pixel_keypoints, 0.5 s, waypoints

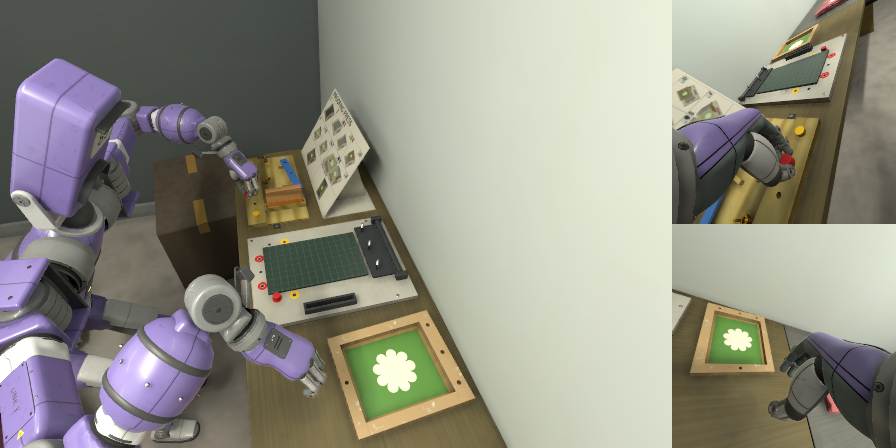R -71 261 633, 0 71 71, 95 21 -21, 47, tips 15 16 124, 21 78 125, 4 78 126, -12 79 122. L -293 -103 1177, 0 70 71, -86 -36 36, 12, tips 15 -33 124, 24 -60 125, 6 -59 125, -10 -42 56. Base. Camera 822, 0 -71 -71

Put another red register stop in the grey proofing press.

R453668500441708501478726499t500500500i500500500m500500500r500499500 L402443417408487424412491423t501487496i499507498m499506497r500499500 B500500500
